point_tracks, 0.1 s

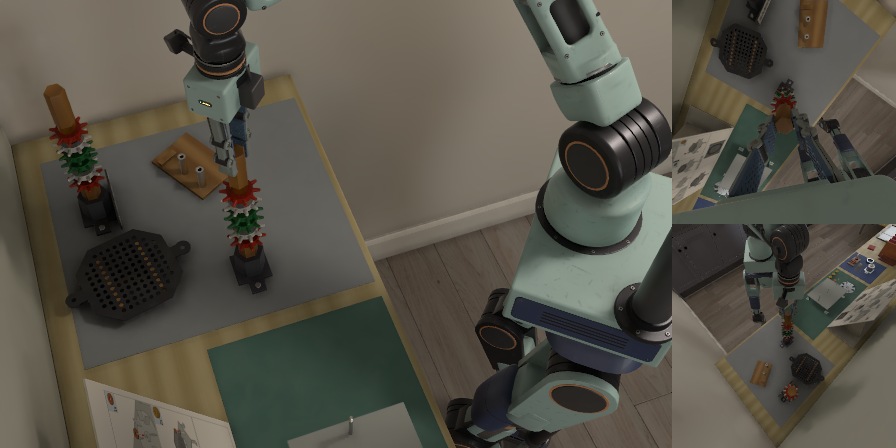R -144 -100 1286, 0 57 82, 41 -75 52, 27. Base. Camera 2111, 0 -56 -83
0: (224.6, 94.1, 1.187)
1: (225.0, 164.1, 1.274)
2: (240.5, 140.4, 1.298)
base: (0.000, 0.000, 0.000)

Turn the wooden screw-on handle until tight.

0: (224.8, 94.0, 1.187)
1: (225.1, 163.4, 1.275)
2: (240.7, 140.9, 1.298)
